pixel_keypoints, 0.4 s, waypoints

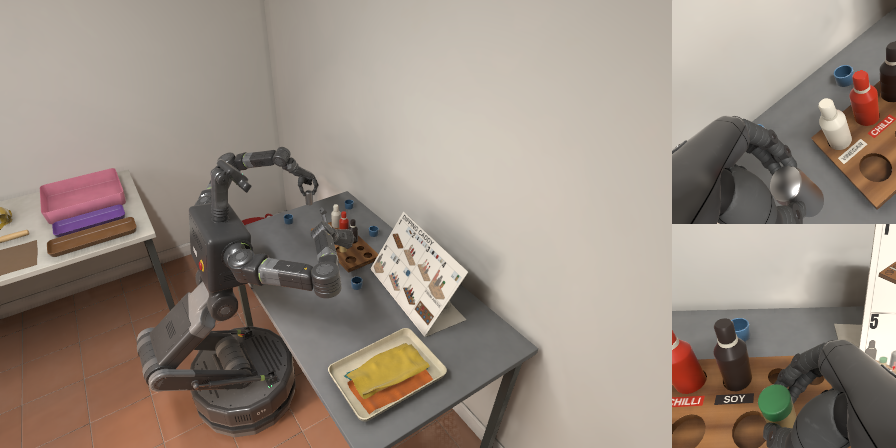R 30 75 1915, -8 35 94, 99 -12 12, 25, tips 15 27 124, 23 67 125, 6 68 125, -10 42 56, -22 42 50. L -132 -153 2101, 8 90 43, -95 20 -23, 28, tips 15 -25 124, 24 -67 125, 6 -67 125, -10 -43 56, -22 -42 51. Base. Camera 1281, -2 -81 -58

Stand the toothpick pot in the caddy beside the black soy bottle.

R520514509515520513522519511t502519495i499491498m500491497r500500500l501500500 L469417500468453501476450499t502480494i498511497m500509497r500501500l501500500 B500500500
